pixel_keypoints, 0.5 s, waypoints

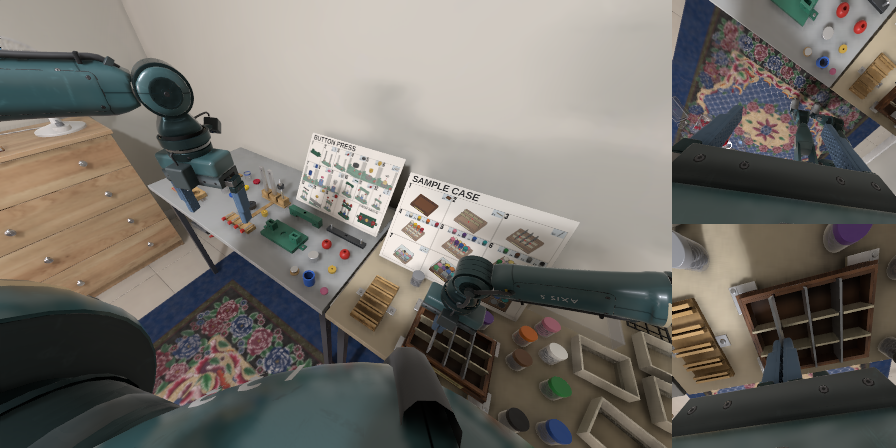R 252 250 550, 0 74 67, 81 40 -43, 2. L -230 -27 439, 0 73 68, 96 19 -20, 110. Base. Head 16 43. Camera 1406, 0 -73 -68

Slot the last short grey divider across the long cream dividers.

R617617514597650509603655515
